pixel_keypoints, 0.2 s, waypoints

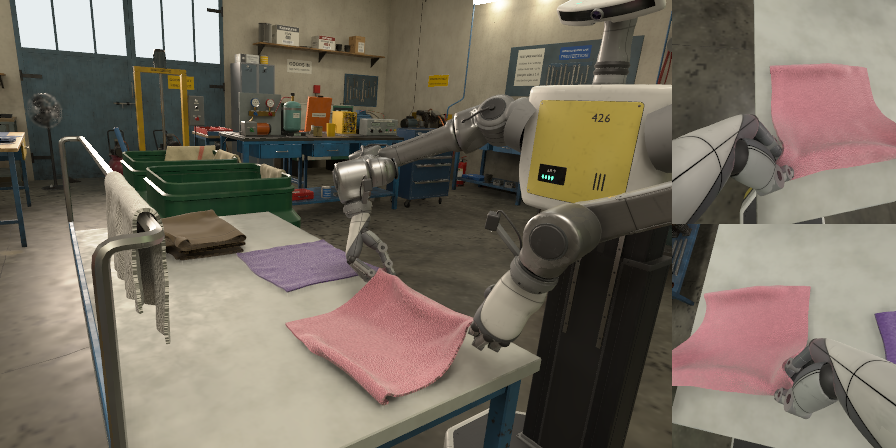R 118 108 963, 76 65 -5, -65 75 -8, 0, tips 19 50 132, 26 60 135, 7 59 134, -11 55 131. L 252 168 763, 10 36 93, 54 -80 25, 0, tips 18 -48 132, 19 -62 135, 7 -62 135, -11 -56 132. Base. Camera 1236, 4 -96 -26

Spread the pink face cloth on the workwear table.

R517525513562572513556581514t503527484i495479491m499491496r500501500 L667630520652640517647655518t504471483i503522490m499510496r500499500 B500501500
